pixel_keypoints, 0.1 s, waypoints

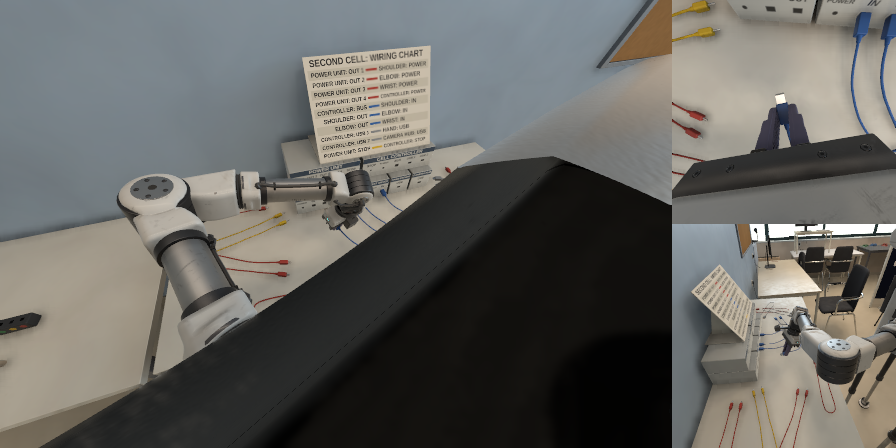R 2 1 707, -21 37 91, 81 -45 37, 14. Base. Head -37 51. Camera 635, 0 -63 -78

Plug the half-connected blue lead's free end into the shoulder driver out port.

R497458599490482595495479583
